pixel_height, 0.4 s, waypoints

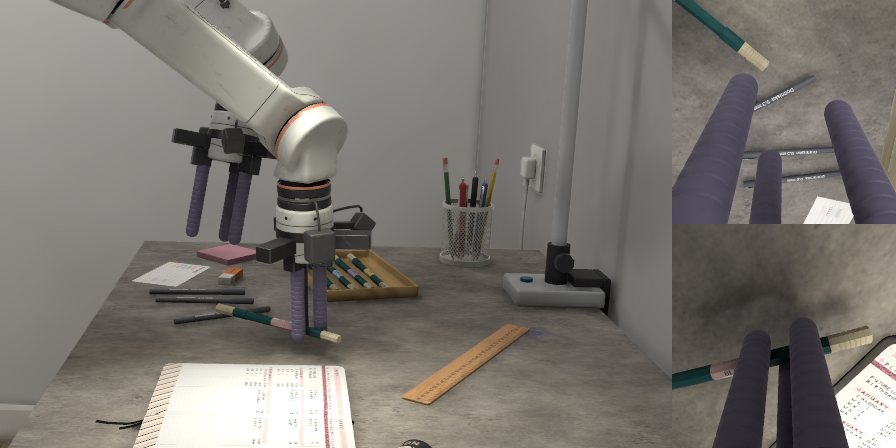R -23 376 1115, 5 100 6, 99 -4 -10, 16. L -146 284 1218, -14 97 -22, -94 -20 -29, 50. Camera 409, 1 21 98, 100 -3 0

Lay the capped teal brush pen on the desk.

R304340014492496502484 L217231126500500500500
